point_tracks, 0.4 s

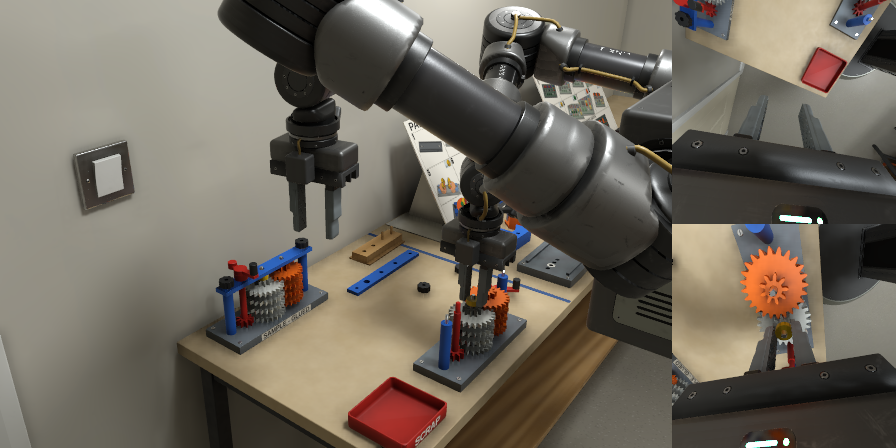R 227 118 1096, 1 91 42, 77 26 -58, 21. L -28 2 914, 1 91 42, 87 20 -45, 41. Base. Camera 1487, -2 -91 -42
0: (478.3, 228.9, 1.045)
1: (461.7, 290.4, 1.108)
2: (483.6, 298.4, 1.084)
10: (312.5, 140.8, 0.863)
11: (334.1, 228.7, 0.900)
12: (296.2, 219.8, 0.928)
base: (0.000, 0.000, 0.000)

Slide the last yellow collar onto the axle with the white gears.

0: (478.2, 233.5, 1.049)
1: (457.6, 293.1, 1.116)
2: (487.5, 304.2, 1.083)
10: (312.4, 140.7, 0.864)
11: (334.2, 228.6, 0.901)
12: (295.9, 219.6, 0.929)
